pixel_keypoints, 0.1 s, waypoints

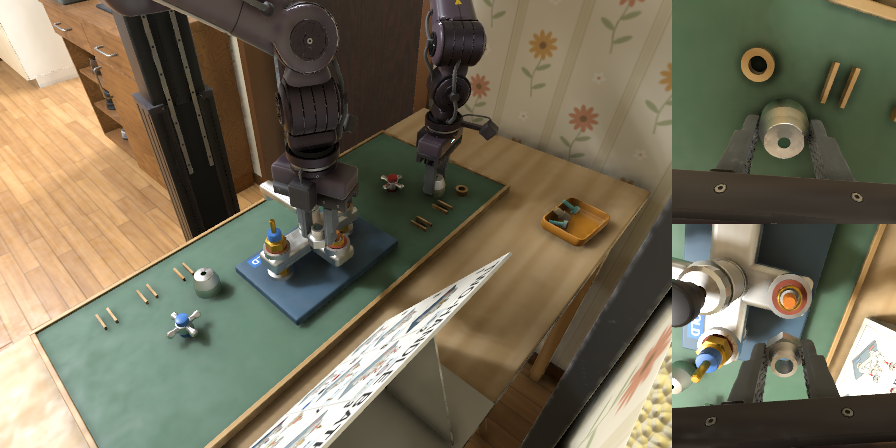R -26 12 656, 3 75 66, 90 27 -35, 29. L 209 -89 911, 4 75 66, -58 55 -60, 43. Base. Camera 580, -4 -75 -66

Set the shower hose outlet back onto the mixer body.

R489393523487491511499494530 L604360502591445504602427498 B500499499
